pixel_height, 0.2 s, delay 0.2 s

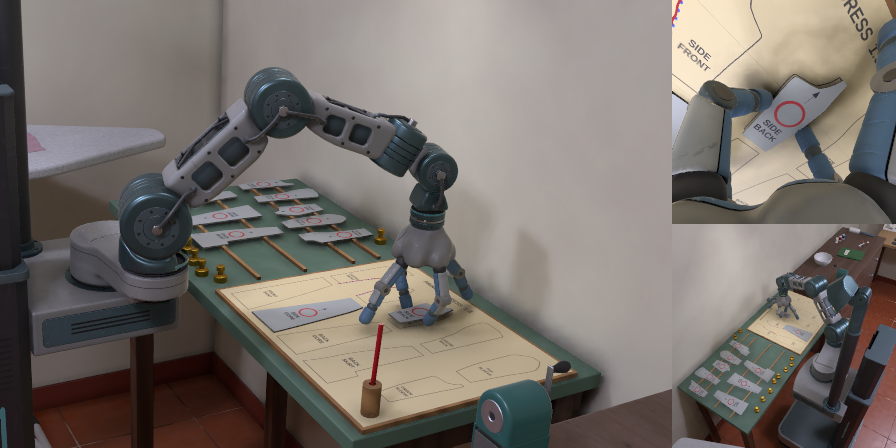R 194 752 1588, 0 100 0, 55 0 -84, 43, tips 0 -30 158, 112 0 147, 0 32 158, -112 0 147. Base. Camera 770, 2 35 93, 100 -7 0

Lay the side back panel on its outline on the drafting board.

R417308018500500500509t500496500i500500500m500504500r500500500 B500500500
